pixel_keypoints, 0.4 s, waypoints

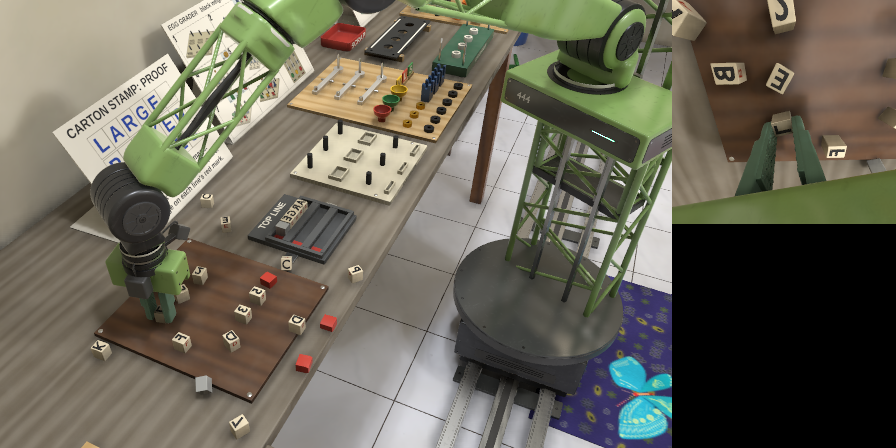R -286 155 1018, 0 77 64, 98 13 -17, 21. Base. Camera 1611, 0 -77 -64

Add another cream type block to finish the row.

R312527481318608481336610484 B500500500
